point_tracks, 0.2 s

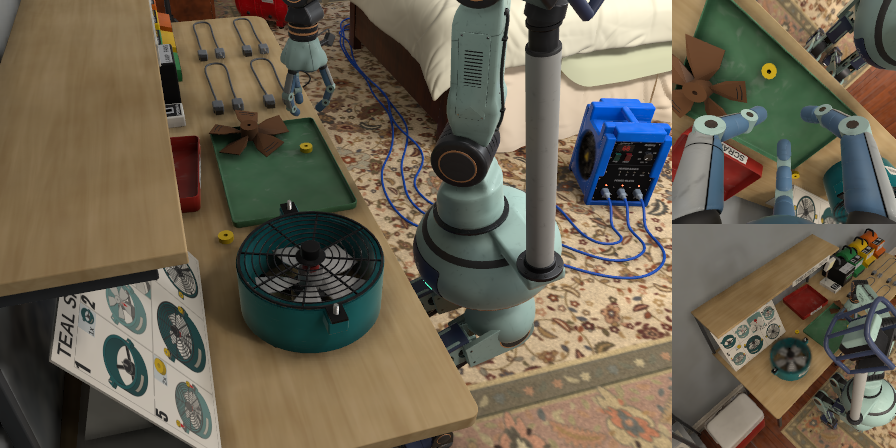R -67 -257 1318, -1 78 62, 42 56 -71, 44, tips 0 -30 146, 26 15 147, -26 15 146. Base. Camera 772, 1 -78 -62
0: (302.6, 49.4, 1.244)
1: (298.1, 96.9, 1.341)
2: (309.7, 109.6, 1.296)
3: (0.000, -0.030, 0.146)
4: (0.026, 0.015, 0.147)
5: (-0.026, 0.015, 0.146)
base: (0.000, 0.000, 0.000)

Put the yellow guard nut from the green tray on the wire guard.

0: (302.1, 57.3, 1.297)
1: (297.4, 102.3, 1.394)
2: (310.0, 114.6, 1.350)
3: (0.000, -0.031, 0.146)
4: (0.025, 0.015, 0.146)
5: (-0.026, 0.014, 0.146)
